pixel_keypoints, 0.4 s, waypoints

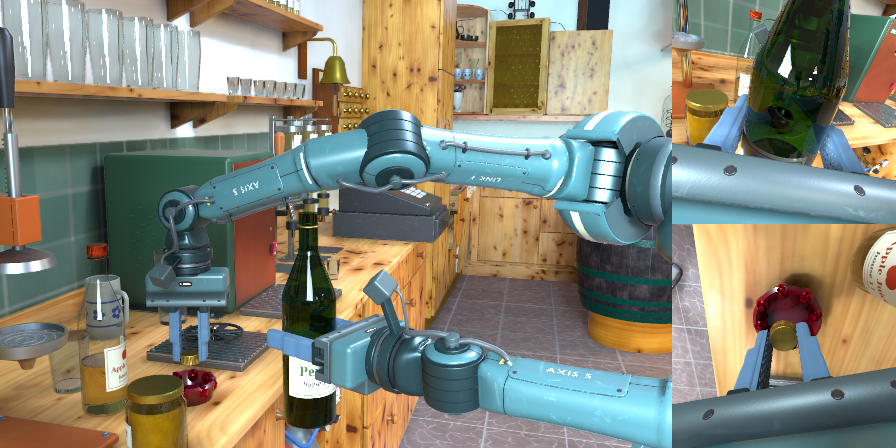R -211 185 953, -1 99 16, -100 0 -5, 25. L -45 128 782, -78 -11 62, 63 -13 76, 62. Camera 409, 1 -99 -16

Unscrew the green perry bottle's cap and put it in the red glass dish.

R350593503360712502346712504 L544691500482646495441669505
